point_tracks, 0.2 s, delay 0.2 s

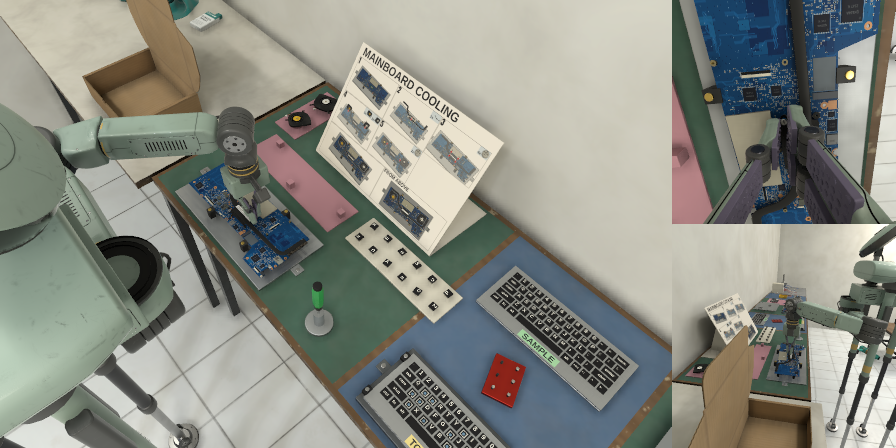R -187 -29 1158, 0 59 81, -82 46 -34, 5. Base. Camera 974, 0 -59 -81
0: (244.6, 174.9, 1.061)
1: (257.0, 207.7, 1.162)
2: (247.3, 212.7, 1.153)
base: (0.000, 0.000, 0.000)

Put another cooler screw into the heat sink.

0: (244.8, 175.8, 1.063)
1: (260.1, 207.0, 1.167)
2: (244.6, 215.1, 1.153)
